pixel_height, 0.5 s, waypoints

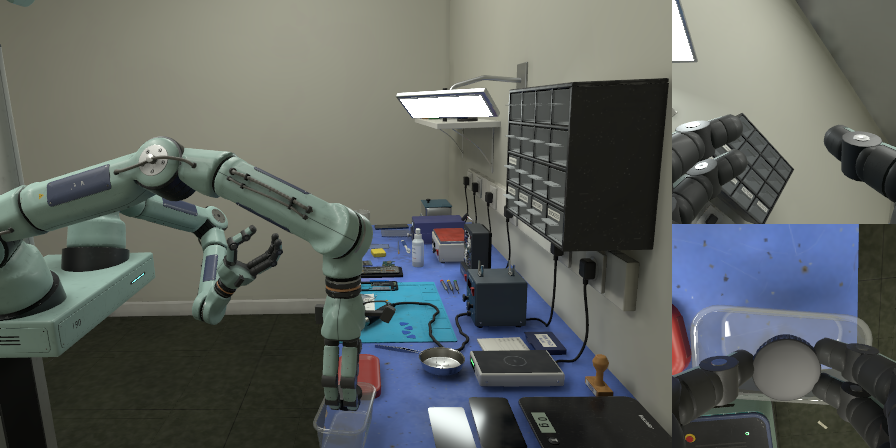R 1 479 833, 0 100 0, -21 0 -98, 43, tips 0 -33 176, 15 32 178, -15 33 178. L -218 346 1426, 63 -77 -10, -69 -50 -53, 62, tips 0 43 177, 15 -41 178, -15 -41 178. Camera 572, -1 22 98, 100 4 0

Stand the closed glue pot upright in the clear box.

R346416038500500500486t500523493i500481495m500480494 L262237226t500500500i500499500m500499500
